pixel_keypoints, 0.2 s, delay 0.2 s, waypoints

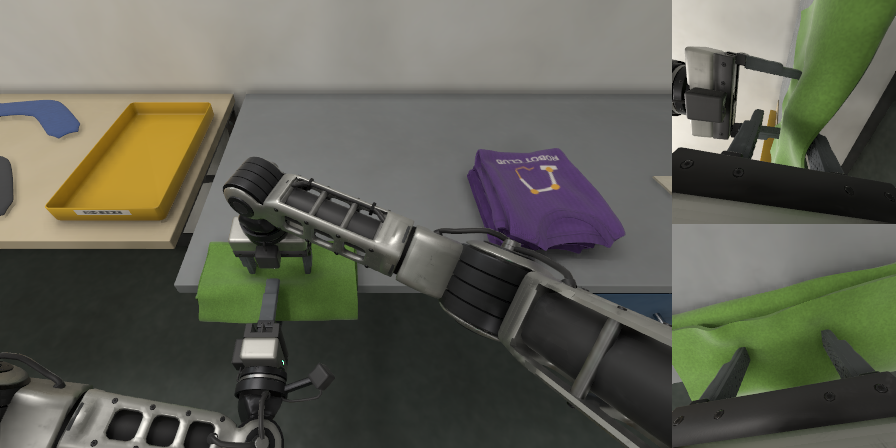R -99 75 573, 0 57 82, 100 0 0, 88. L -100 118 532, 0 -74 67, 0 67 74, 49. Base. Head 0 49. Camera 1302, 0 -66 -75

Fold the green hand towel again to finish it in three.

R433510505412564505475564505 L430703526442610520437578522 B500500500 E499499
